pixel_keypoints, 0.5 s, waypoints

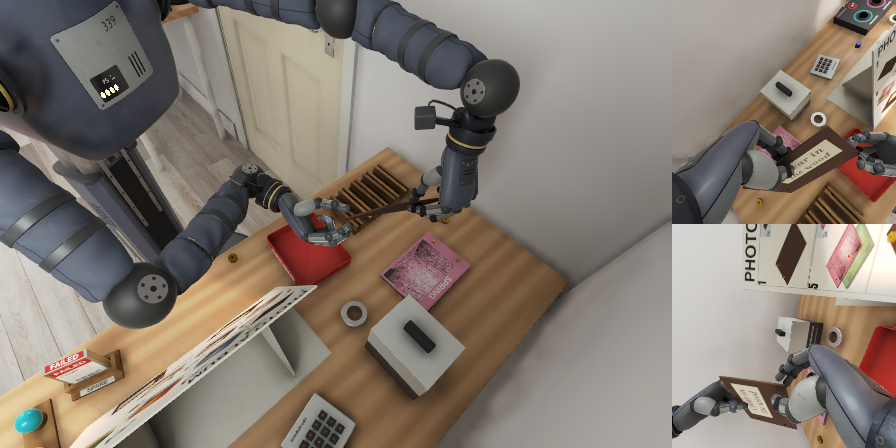R 17 -11 665, 97 -13 -22, 12 99 -4, 19, tips 15 30 124, 24 63 125, 6 64 126, -10 40 66, -22 39 59. L 145 -38 623, -40 21 89, -29 -95 9, 0, tips 15 -40 124, 25 -52 126, 6 -53 125, -10 -42 56, -22 -42 51. Base. Camera 743, 3 -57 -82

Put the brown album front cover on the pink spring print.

R456500494514471494517506494t500500500i501500500m500500500r500500500l500500500 L627435499577459500581475499t504482493i497509496m499509495r500499500l500500500 B500500501
